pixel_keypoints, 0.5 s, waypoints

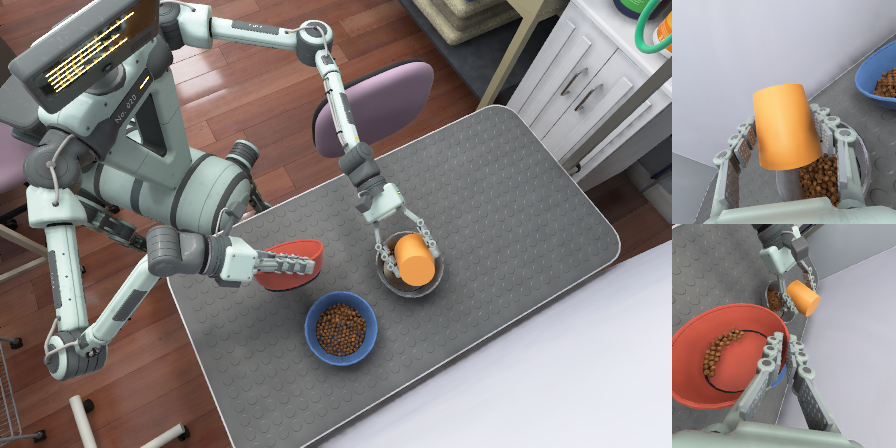R -62 75 771, 80 14 58, 53 28 -80, 6. L 162 74 860, 49 86 -12, -81 50 30, 73. Camera 1779, 1 -38 -93

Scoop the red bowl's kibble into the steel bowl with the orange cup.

R384566510449562481453567484 L543453491553544480590513488
